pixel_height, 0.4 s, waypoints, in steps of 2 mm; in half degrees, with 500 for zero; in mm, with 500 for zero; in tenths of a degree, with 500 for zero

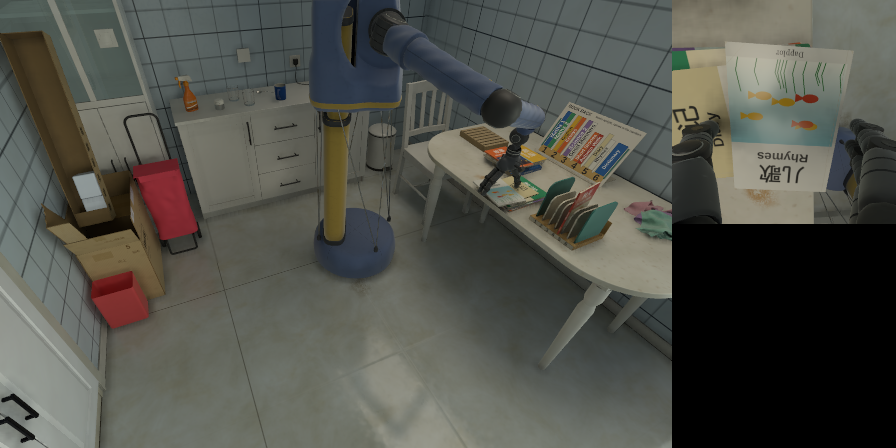R 793 946 1410, -1 100 -1, -96 -1 -28, 152, tips 0 -97 174, 15 96 176, -15 95 175. Base. Camera 1754, 1 64 77, 100 -1 0

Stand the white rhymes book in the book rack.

R499187402500500499500t500504503i500494503m500497502 B500500500
